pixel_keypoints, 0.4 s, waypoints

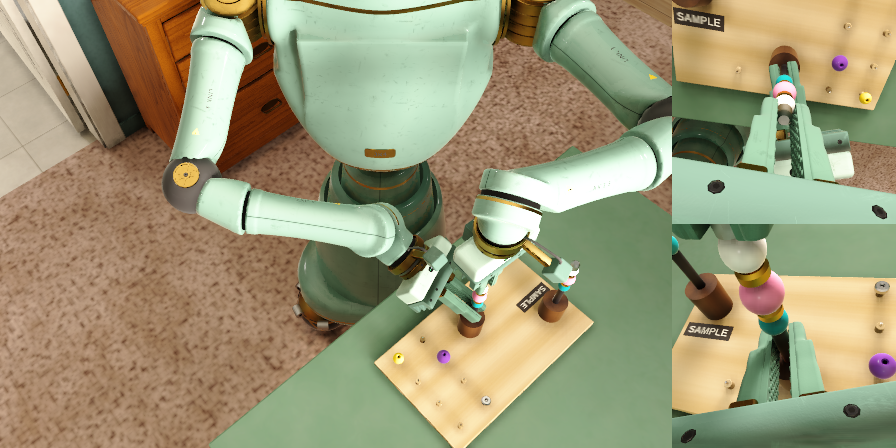R 218 136 1023, 77 61 18, -49 75 -44, 10. L 214 82 937, 5 53 85, -80 53 -28, 12. Camera 1020, -5 -54 -84

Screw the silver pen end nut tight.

R580559500639620498633635502 L660521500639580508653585494
